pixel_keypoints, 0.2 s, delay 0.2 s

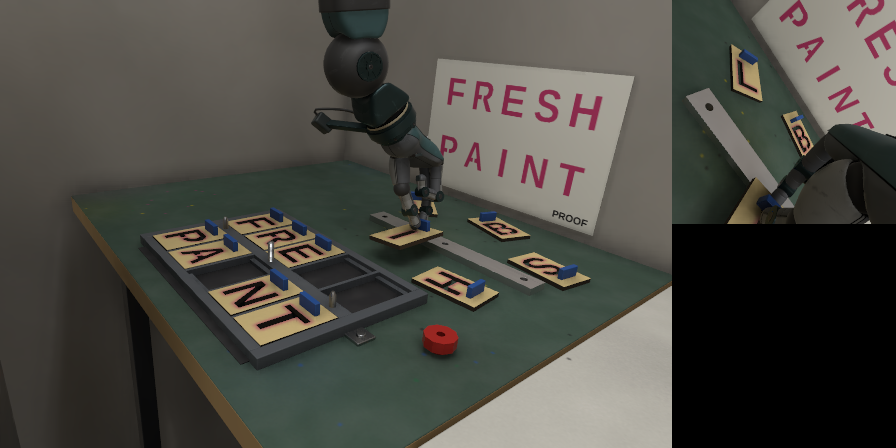R 119 -8 692, 9 98 19, 76 -19 61, 0, tips 16 37 124, 17 55 125, 6 45 63. Base. Camera 285, 5 -93 -36

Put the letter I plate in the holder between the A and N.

R539344451542480455553476455t502509497i501493497m500500500 B500500500
